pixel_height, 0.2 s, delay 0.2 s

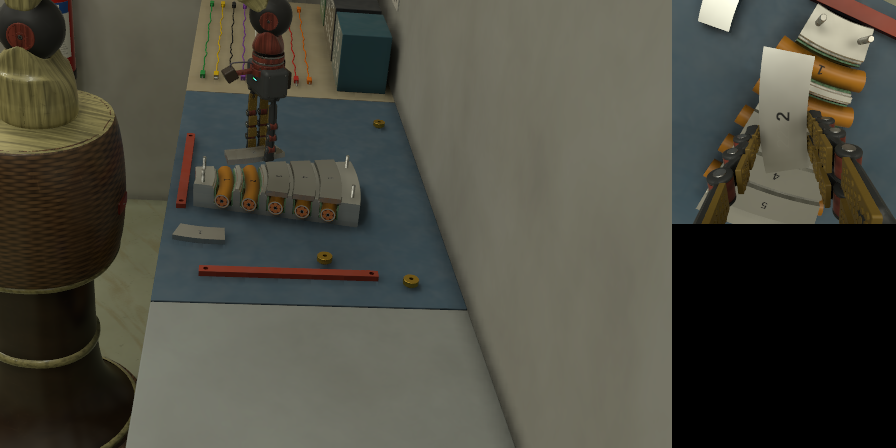R -75 791 1605, 0 100 0, -48 0 87, 46. Base. Camera 935, 5 51 86, 100 -10 0

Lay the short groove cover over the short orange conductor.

R260140146500464501488 B500500500
